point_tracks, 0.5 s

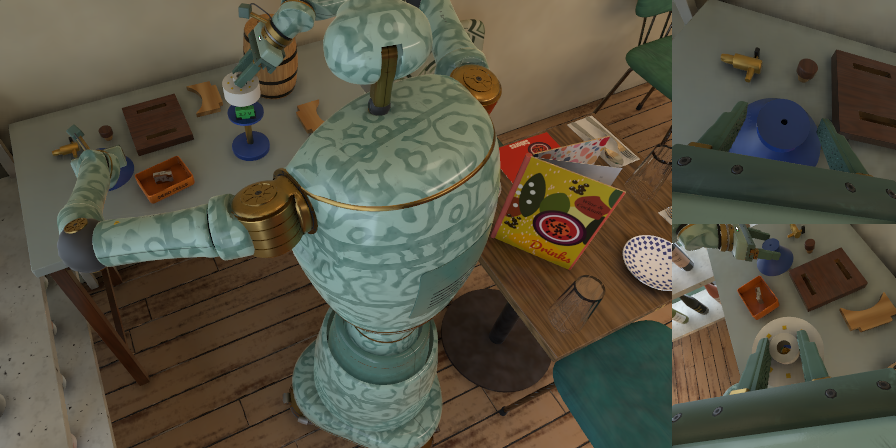R -224 -344 1237, -69 55 47, -23 -79 57, 31. L -584 -166 1318, -37 -24 89, 89 -36 28, 82. Base. Camera 1850, 2 -59 -81
0: (271.2, 38.6, 1.181)
1: (240.0, 82.3, 1.223)
2: (237.2, 68.6, 1.252)
10: (98.1, 162.8, 1.211)
11: (119.9, 149.4, 1.332)
12: (78.2, 162.6, 1.304)
base: (0.000, 0.000, 0.000)

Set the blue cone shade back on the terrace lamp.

0: (271.8, 41.2, 1.186)
1: (239.9, 80.6, 1.236)
2: (238.8, 75.2, 1.248)
10: (98.0, 162.7, 1.210)
11: (119.9, 149.3, 1.332)
12: (78.1, 162.4, 1.303)
